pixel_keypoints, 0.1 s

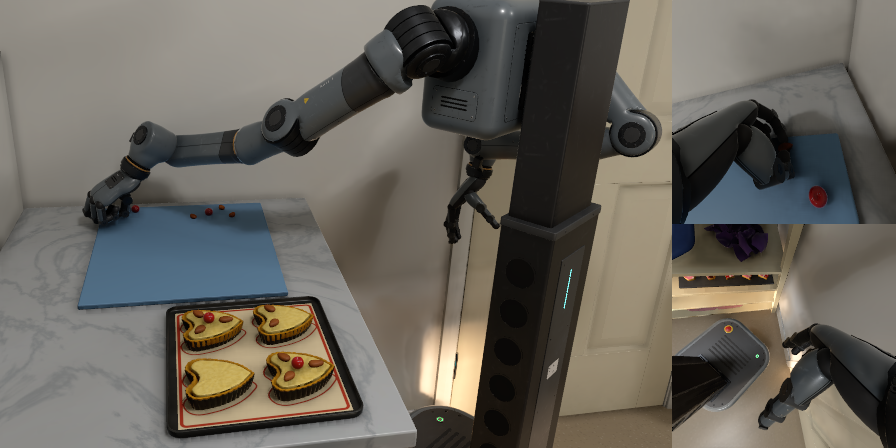R 340 18 1697, 34 94 -3, -77 30 56, 96, tips 17 -13 122, 29 106 123, 6 107 125, -18 107 121. L -511 -6 1549, -12 79 60, 81 -27 52, 3, tips 17 -32 107, 25 -59 108, 6 -44 75, -13 -40 67. Base. Camera 1432, 4 -92 -38

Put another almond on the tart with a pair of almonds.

R619441500 L270429500278493499271496501t500497500i500504500m500500500r500500500 B500500500
